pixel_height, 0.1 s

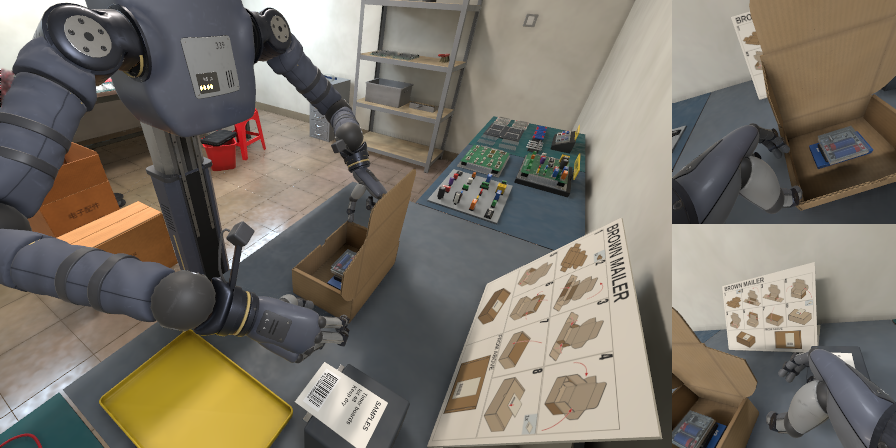R 1 429 343, 42 64 64, 83 0 -55, 51, tips 15 14 125, 23 80 126, 7 79 125, -10 40 66, -21 39 60. L 94 469 676, -21 92 -32, -89 -5 45, 50, tips 16 -15 124, 24 -80 125, 6 -79 125, -10 -40 66, -22 -39 60. Base. Camera 557, 3 58 82, 100 -5 0

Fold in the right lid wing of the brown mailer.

R325312128500500500501t500500500i500500500m500500500r499500499l500499499 L361224078501500500501t499500500i499500500m500501501r500500500l500500500 B500500500
